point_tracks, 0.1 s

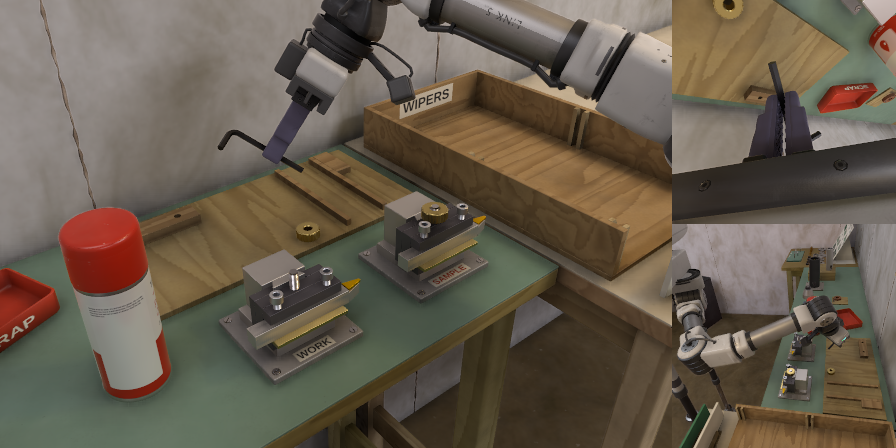R -68 -85 735, -52 78 34, -4 37 -93, 5. Base. Camera 1267, -2 -84 -55
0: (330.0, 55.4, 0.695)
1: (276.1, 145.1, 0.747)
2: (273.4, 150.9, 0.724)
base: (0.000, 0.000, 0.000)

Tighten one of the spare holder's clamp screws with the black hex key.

0: (328.4, 59.9, 0.689)
1: (269.7, 151.0, 0.730)
2: (271.7, 157.1, 0.713)
